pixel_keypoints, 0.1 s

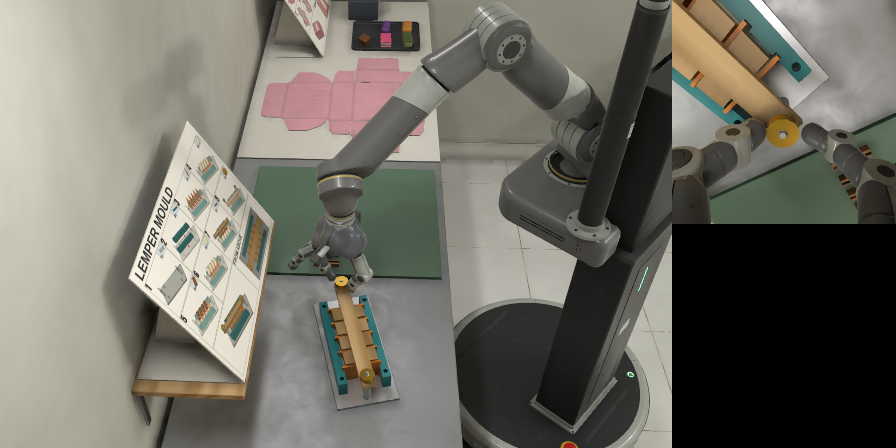R 11 119 1598, 2 73 68, -81 -39 44, 31, tips 0 -28 175, 30 111 167, 0 26 178, -30 113 166. Base. Camera 1269, -2 -74 -68

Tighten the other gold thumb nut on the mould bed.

R503521500518581505492577495t500499500i500510493m500501500r500508493 B500500500
